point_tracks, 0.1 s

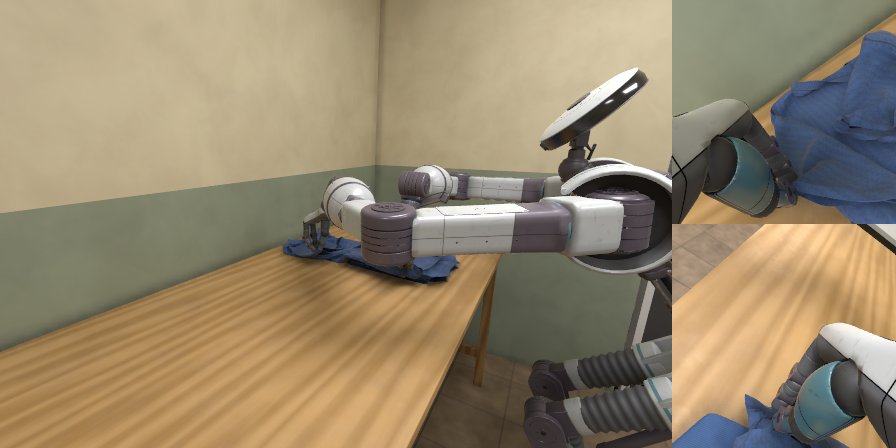R 233 125 1056, 15 89 44, -57 44 -70, 0, tips 20 48 154, 28 65 156, 6 64 154. L -71 85 1243, -1 97 24, 82 14 -55, 0, tips 22 -49 154, 30 -67 156, 6 -63 153. Base. Camera 454, 0 -97 -24
0: (406.2, 229.1, 1.003)
1: (409.4, 260.5, 1.063)
2: (406.9, 263.7, 1.049)
3: (0.020, 0.048, 0.154)
4: (0.028, 0.065, 0.156)
5: (0.006, 0.064, 0.154)
10: (316.0, 214.4, 1.215)
11: (318.3, 246.1, 1.238)
12: (314.1, 245.1, 1.249)
13: (0.022, -0.049, 0.154)
14: (0.030, -0.067, 0.156)
15: (0.006, -0.063, 0.153)
base: (0.000, 0.000, 0.000)

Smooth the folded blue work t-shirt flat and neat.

0: (405.4, 228.2, 0.994)
1: (408.7, 260.0, 1.053)
2: (406.1, 263.3, 1.039)
3: (0.023, 0.072, 0.145)
4: (0.028, 0.048, 0.149)
5: (0.007, 0.059, 0.151)
10: (315.5, 207.8, 1.212)
11: (317.9, 239.7, 1.235)
12: (313.7, 238.8, 1.246)
13: (0.024, -0.072, 0.145)
14: (0.029, -0.051, 0.149)
15: (0.007, -0.059, 0.151)
